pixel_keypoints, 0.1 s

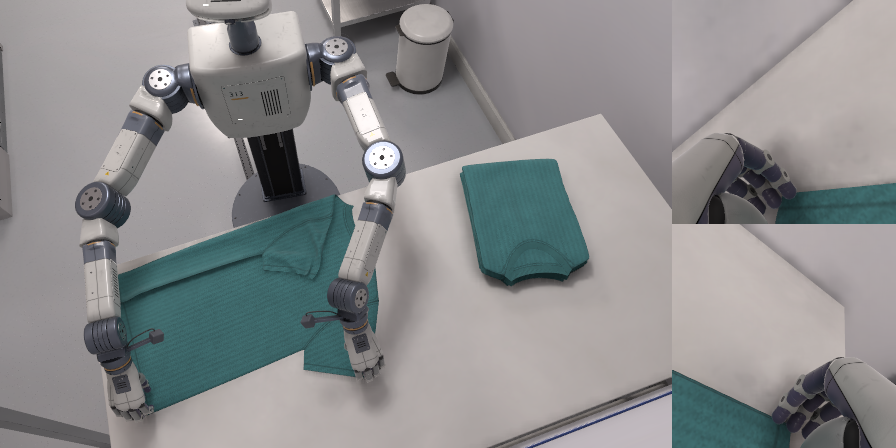R -454 419 1270, 4 47 88, 22 86 -47, 30, tips 15 25 124, 21 69 126, 4 70 125, -13 70 122, -28 72 110. L 53 340 1289, 4 47 88, -32 -83 45, 30, tips 15 -25 125, 21 -69 125, 4 -70 125, -13 -70 121, -27 -72 109. Base. Camera 1333, -4 -46 -89

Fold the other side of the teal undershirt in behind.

R294746501312745501313776501t500499500i500500500r500500500l500501500 L520688502517695500524719503t500500500i500501500m500500500r500500500l500499500 B500500500
